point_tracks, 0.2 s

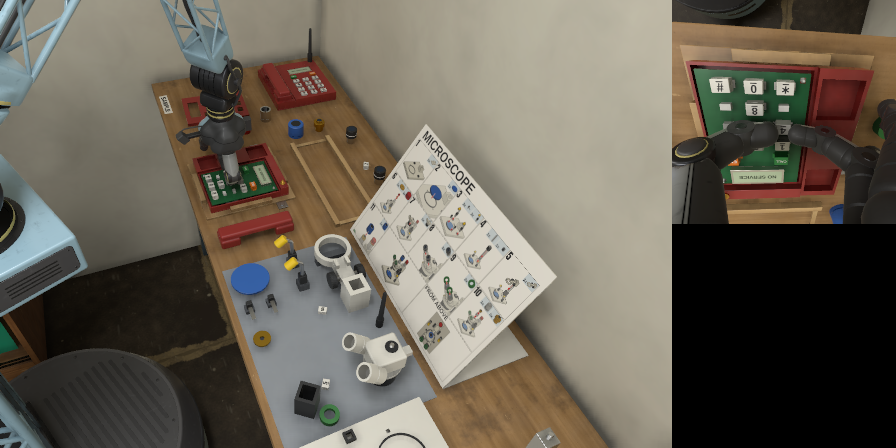R -262 -125 1338, -7 64 76, -38 -72 58, 9, tips 0 -18 158, 30 108 169, 0 14 160, -30 108 169. Base. Camera 933, 5 -69 -72
0: (222.2, 133.0, 1.247)
1: (228.0, 175.4, 1.330)
2: (224.7, 167.2, 1.347)
3: (0.000, -0.018, 0.158)
4: (0.030, 0.108, 0.169)
5: (0.000, 0.014, 0.160)
6: (-0.030, 0.108, 0.169)
base: (0.000, 0.000, 0.000)

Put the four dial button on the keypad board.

0: (222.3, 133.1, 1.247)
1: (228.0, 175.5, 1.330)
2: (224.7, 167.2, 1.347)
3: (0.000, -0.019, 0.158)
4: (0.030, 0.109, 0.169)
5: (0.000, 0.015, 0.160)
6: (-0.030, 0.108, 0.170)
